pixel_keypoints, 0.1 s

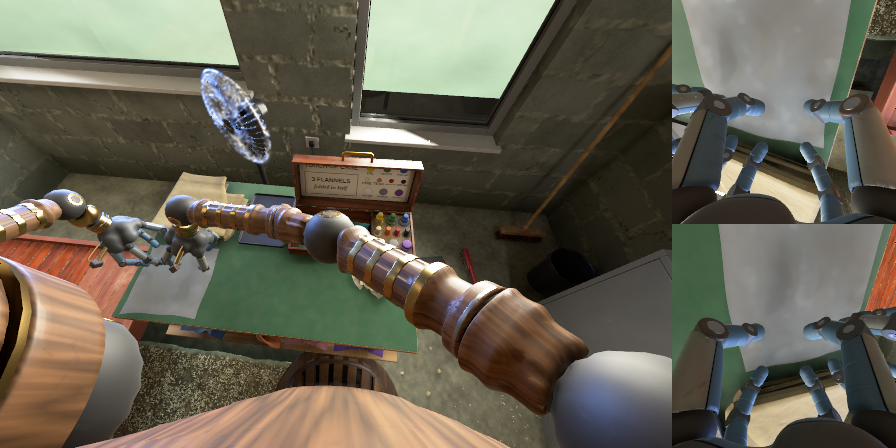R -494 106 902, -34 50 80, -61 -76 21, 81, tips 0 -50 179, 50 0 179, 0 50 179, -50 0 179. L -626 99 910, 34 53 78, -71 68 -15, 81, tips 0 51 179, 50 0 179, 0 -50 179, -50 0 179. Camera 1708, 0 -53 -85

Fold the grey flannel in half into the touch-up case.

R355522505367563504351526506t500500500i500500500m500500500r500500500 L289516503309558502335525504t500500500i500500500m500500500r500500500
